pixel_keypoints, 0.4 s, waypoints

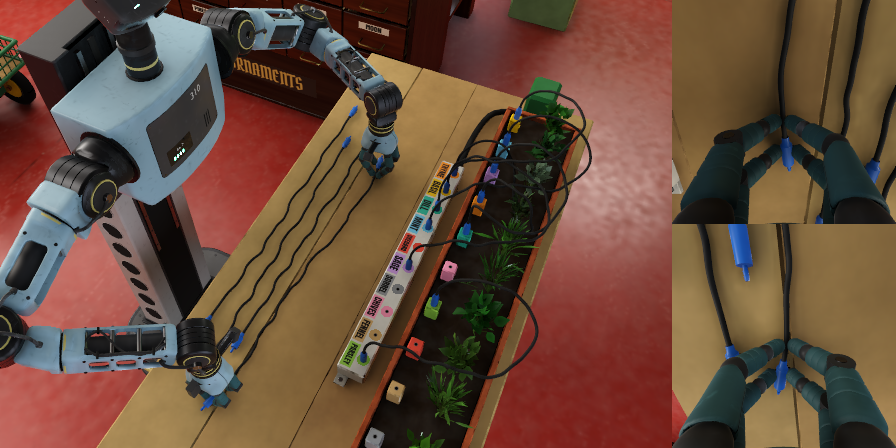R -232 328 1231, 2 58 82, 85 42 -31, 2, tips 18 -6 132, 19 12 132, -19 9 131, -19 -15 131. L 106 -143 1574, 0 61 79, -91 -33 25, 2, tips 18 8 132, 19 -10 132, -19 -9 131, -19 16 131. Base. Camera 1202, 0 -59 -81

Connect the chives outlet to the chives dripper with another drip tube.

R371697482379731482385738484t500517491i500476488m500480489r500520491 L543352481538403482544406483t500484492i500524488m500518490r500481492 B500500500
